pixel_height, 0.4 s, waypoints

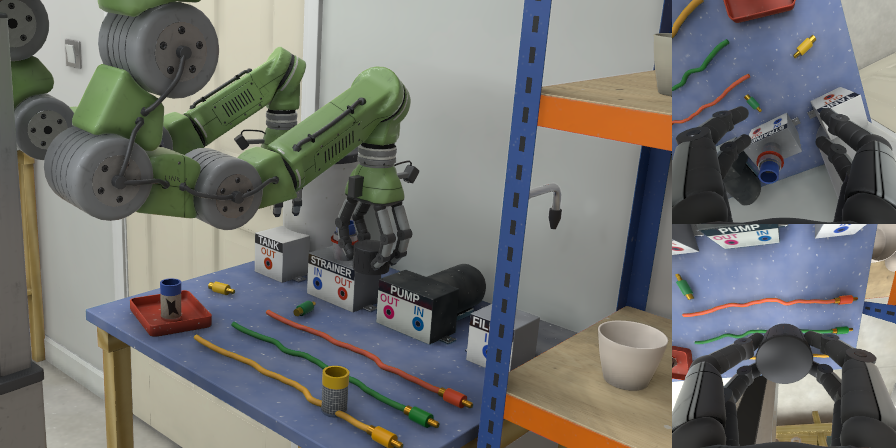R 76 455 1284, 0 100 0, 67 0 -74, 43, tips 18 -29 146, 18 30 146, -18 29 146, -18 -28 146. L -89 464 1596, 1 100 0, -29 0 96, 80, tips 19 48 147, 18 -48 147, -18 -48 146, -18 48 146. Base. Camera 667, 1 30 95, 100 -4 0

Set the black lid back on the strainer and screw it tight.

R351228214501463500485t499520494i505471491m505470488r505528490 L226194200499500502501t500500500i500500500m500500501r500501501 B500500500
